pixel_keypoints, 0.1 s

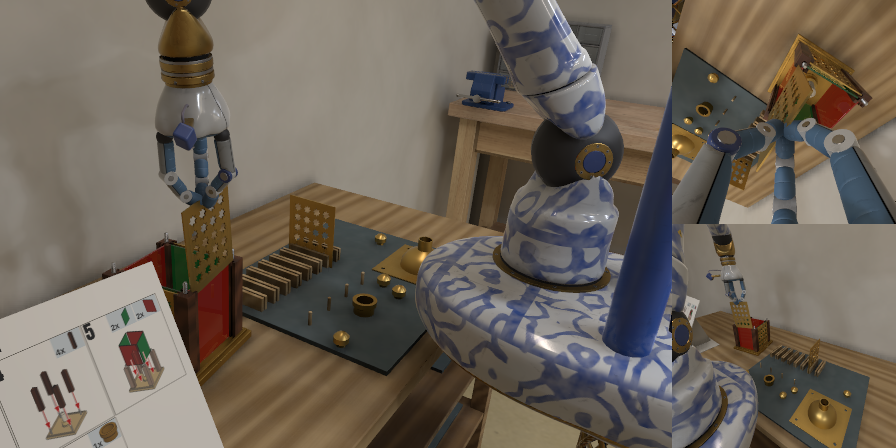R -171 -36 765, -1 87 49, -92 -20 34, 0, tips 0 -8 146, 5 4 145, -5 4 146. Base. Camera 542, 6 -92 -39

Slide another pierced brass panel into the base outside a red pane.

R360323510383463501354453512t500522485i475484479m525484478 B500500500
